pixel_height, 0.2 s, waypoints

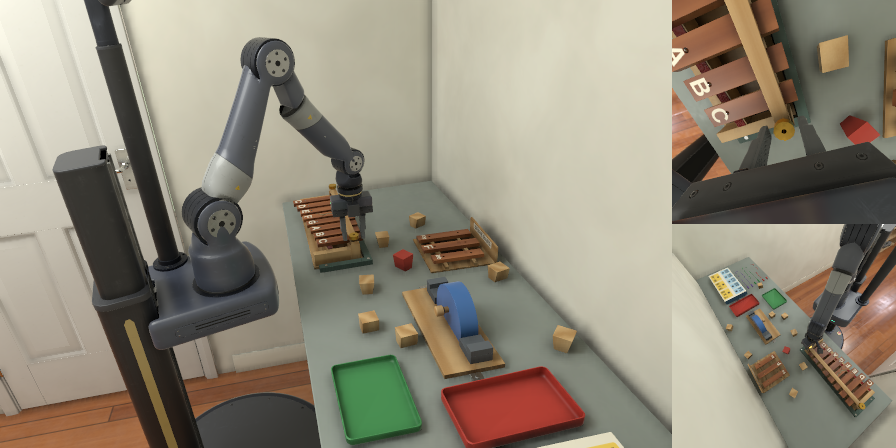R -7 651 1204, 0 100 0, 99 0 13, 40. Base. Camera 737, -4 45 89, 100 9 0

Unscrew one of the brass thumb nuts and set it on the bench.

R353234086500555500500 B500500500
